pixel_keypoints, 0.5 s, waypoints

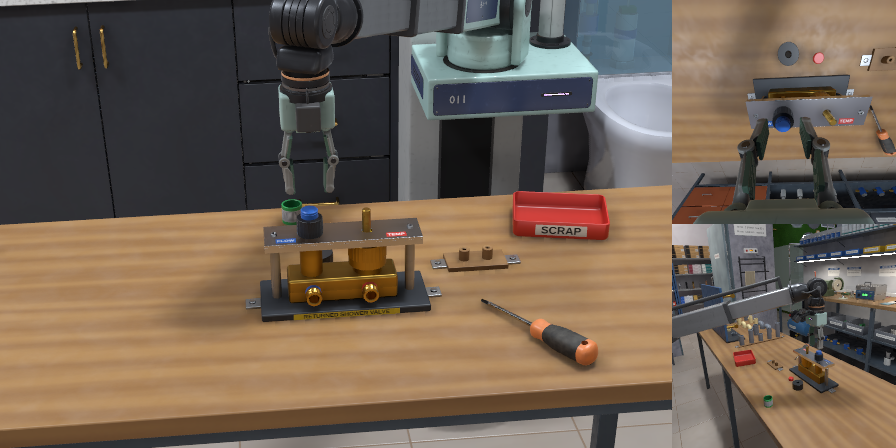R -37 -60 1450, 2 89 46, 100 -6 6, 40. Base. Camera 798, -2 -89 -46

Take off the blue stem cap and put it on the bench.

R469350500450473500493469500 B500500500
